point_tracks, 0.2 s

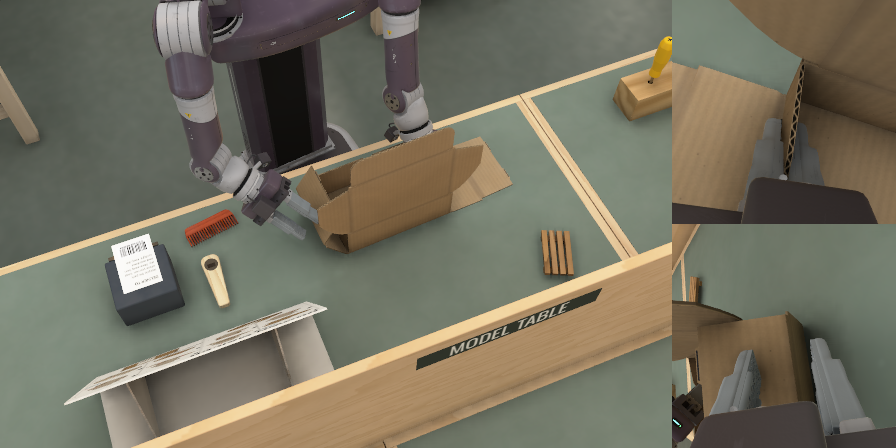R -57 0 1527, 80 53 29, -60 64 48, 40. L 213 -66 1628, 36 85 38, -85 47 -25, 7. Base. Camera 1380, -4 -53 -85
0: (255.3, 189.9, 1.492)
1: (315.0, 213.2, 1.513)
2: (297.2, 232.9, 1.541)
10: (418.7, 139.7, 1.583)
11: (431.9, 194.0, 1.625)
12: (442.3, 188.2, 1.631)
base: (0.000, 0.000, 0.000)

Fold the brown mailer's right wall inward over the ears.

0: (260.2, 187.3, 1.507)
1: (318.9, 211.5, 1.527)
2: (300.9, 230.7, 1.556)
10: (417.9, 141.7, 1.590)
11: (432.5, 195.1, 1.633)
12: (440.4, 190.8, 1.637)
base: (0.000, 0.000, 0.001)
